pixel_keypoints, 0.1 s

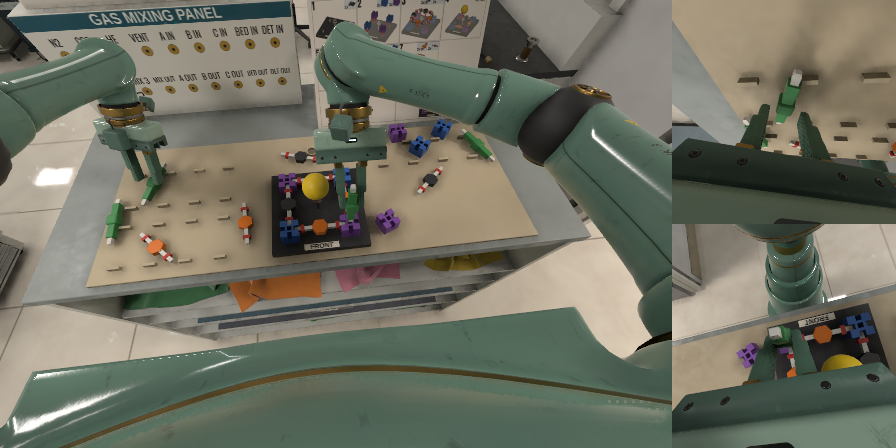R 27 -42 465, 6 89 45, -100 9 -4, 21. L -419 -106 585, -9 79 60, 98 18 -9, 37. Base. Camera 1389, 0 -48 -88

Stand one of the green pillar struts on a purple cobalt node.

R512362516520466514508466516 L295353522327436519305430519 B500500500
